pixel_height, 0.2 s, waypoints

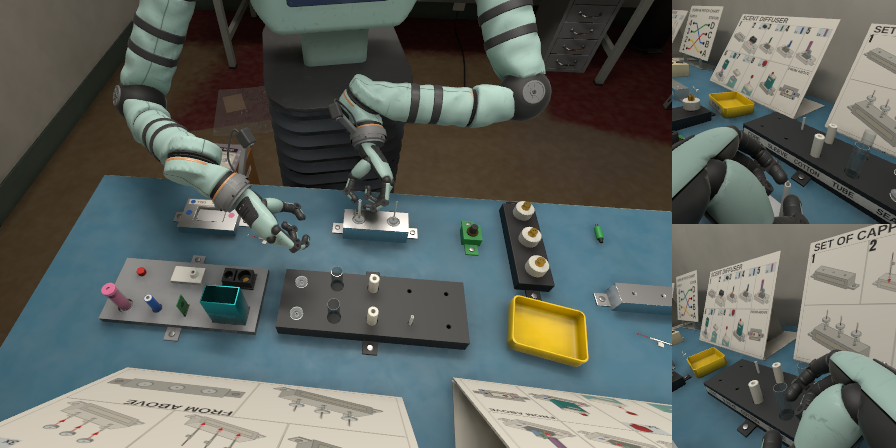R -50 510 365, 81 56 18, 22 -1 -98, 18, tips 13 18 91, 14 61 91, 5 37 63. L 35 540 432, -48 60 -64, -80 0 61, 6, tips 15 -26 90, 15 -53 92, 6 -36 62. Camera 618, -1 81 59, 100 1 0

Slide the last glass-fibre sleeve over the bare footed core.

R307228108t500500501i500500500m500499500 L370201105500501500501t500500500i500500500m500500500
